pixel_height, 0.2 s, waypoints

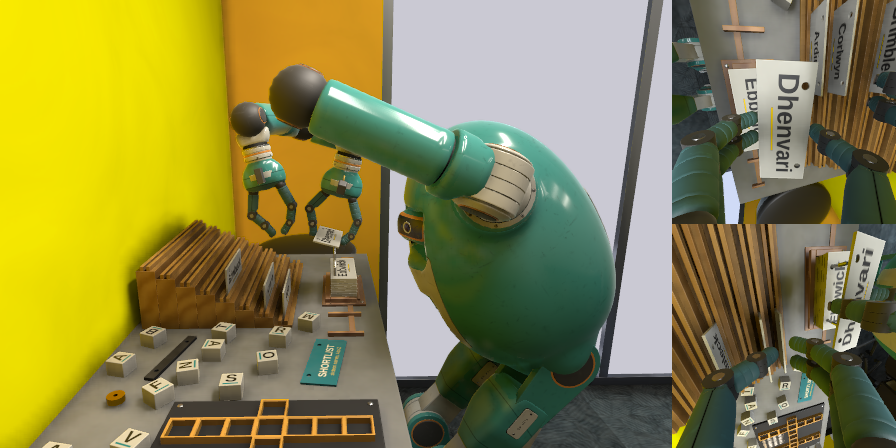R -126 253 977, 24 97 -9, 97 -24 -2, 11, tips 0 -15 145, 12 14 147, -12 14 147. L -16 276 1014, -25 97 -3, -97 -25 9, 54, tips 0 36 146, 12 -36 147, -12 -36 147. Base. Camera 414, 0 24 97, 100 1 0

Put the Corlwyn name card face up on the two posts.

R275238140504498518499t500500500i500500500m500500500 L335235131502495485498t500499499i500502499m500501500 B500500500
